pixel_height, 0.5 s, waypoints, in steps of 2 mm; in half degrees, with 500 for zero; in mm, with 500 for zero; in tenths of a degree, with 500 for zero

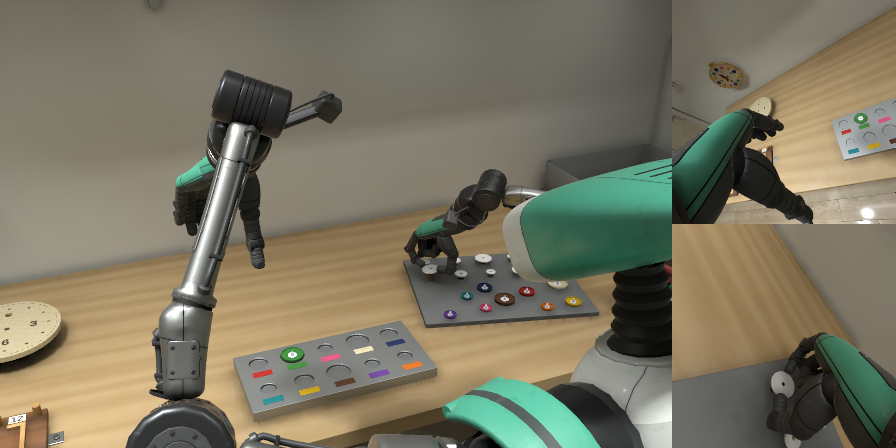R 167 708 1229, -1 100 0, -78 -1 63, 16, tips 17 25 106, 18 68 108, 6 44 66, -10 41 59, -22 41 54. L -134 393 770, 0 100 0, 57 0 -82, 96, tips 15 12 123, 21 -106 124, 4 -106 125, -13 -107 122, -28 -104 102. Base. Camera 1578, -1 44 90, 100 3 0

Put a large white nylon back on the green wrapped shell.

R364294449500498500496t500501499i501495498m500500500r500500500l501499501 L233239593 B500500500
